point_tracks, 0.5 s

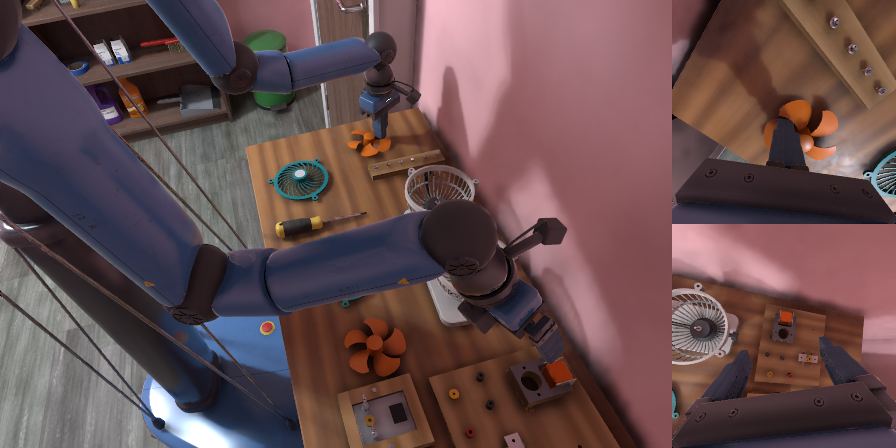R 241 133 597, 53 54 65, 49 43 -76, 94. L 112 -233 1149, 8 64 76, -68 59 -43, 0. Base. Camera 768, -8 -64 -76
0: (489.5, 282.9, 0.519)
1: (485.9, 300.3, 0.640)
2: (555.3, 352.2, 0.553)
10: (378.8, 90.2, 1.058)
11: (376.5, 133.1, 1.145)
12: (381.6, 129.1, 1.153)
base: (0.000, 0.000, 0.000)

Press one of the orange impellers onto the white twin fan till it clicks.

0: (488.8, 283.5, 0.518)
1: (485.4, 300.7, 0.639)
2: (554.8, 352.8, 0.553)
10: (379.1, 89.8, 1.058)
11: (376.8, 132.7, 1.145)
12: (381.9, 128.6, 1.154)
